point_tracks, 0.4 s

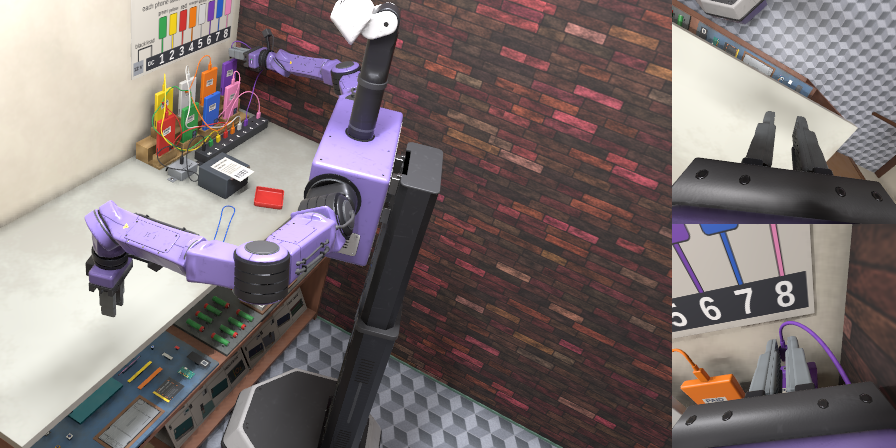R -359 -605 2310, -88 -28 38, 47 -46 75, 11. L -459 166 1350, -18 78 60, -17 57 -80, 24. Base. Camera 1215, 18 -78 -59
0: (261.4, 57.4, 2.264)
1: (230.2, 52.2, 2.298)
2: (235.5, 49.8, 2.322)
10: (110.1, 260.0, 1.279)
11: (106.6, 311.0, 1.332)
12: (116.2, 296.7, 1.368)
base: (0.000, 0.000, 0.000)

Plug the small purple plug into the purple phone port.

0: (260.9, 59.9, 2.269)
1: (230.7, 54.2, 2.308)
2: (234.1, 52.7, 2.323)
10: (110.0, 260.0, 1.279)
11: (106.5, 311.0, 1.332)
12: (116.1, 296.7, 1.368)
